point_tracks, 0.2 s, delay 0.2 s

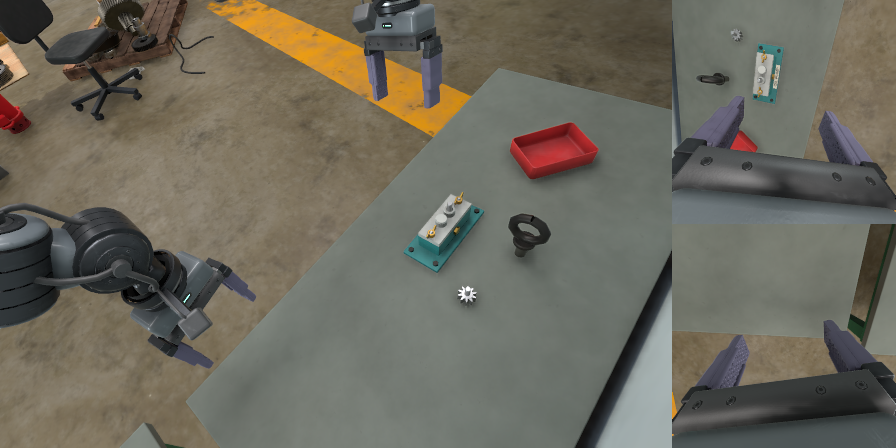R -160 143 527, 34 57 75, -48 79 -38, 94. L 111 -210 600, 19 78 59, -67 -33 66, 94. Base. Camera 1456, -20 -58 -79
0: (165.1, 286.9, 0.436)
1: (245.4, 289.3, 0.548)
2: (197.7, 361.1, 0.505)
10: (396.6, 10.1, 0.529)
11: (377.2, 89.9, 0.637)
12: (433.5, 97.1, 0.562)
base: (0.000, 0.000, 0.000)

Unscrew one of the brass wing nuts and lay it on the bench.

0: (166.6, 285.9, 0.437)
1: (246.6, 288.4, 0.549)
2: (199.1, 360.1, 0.506)
10: (397.5, 9.3, 0.529)
11: (378.0, 89.2, 0.638)
12: (434.3, 96.2, 0.563)
base: (0.002, -0.029, 0.000)
